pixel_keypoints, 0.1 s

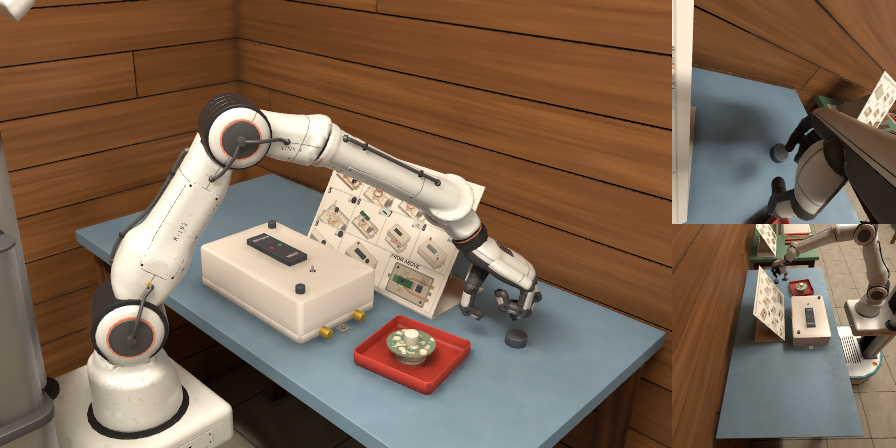R 319 188 1384, -5 91 41, 100 3 5, 32, tips 22 30 160, 22 103 161, 9 62 105, -14 57 94, -30 56 84. Base. Camera 787, 2 -91 -41

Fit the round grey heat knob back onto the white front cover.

R683572503661651503689649504t500500500i500500500m500500500r500500500l500500500
